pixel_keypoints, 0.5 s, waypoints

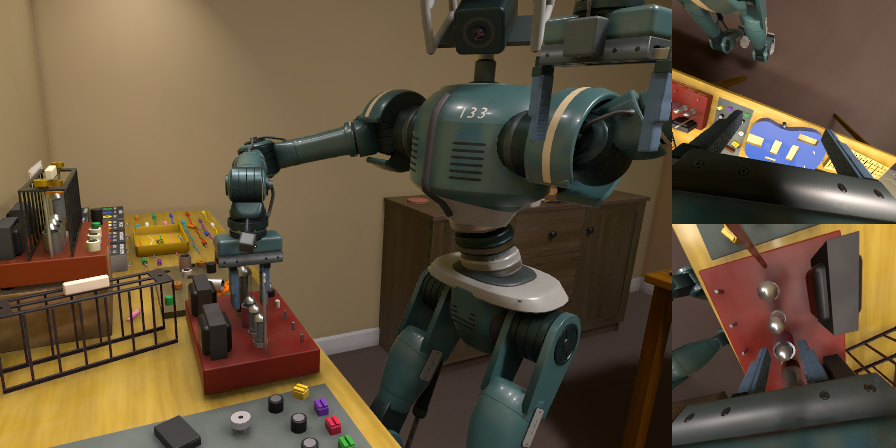R -155 136 854, -2 97 25, -93 7 -37, 40. L 272 -96 511, -3 97 25, 56 22 -80, 110. Base. Camera 437, 2 -97 -25

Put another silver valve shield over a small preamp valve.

R407432532424526530392530531 L768187500 B500500500
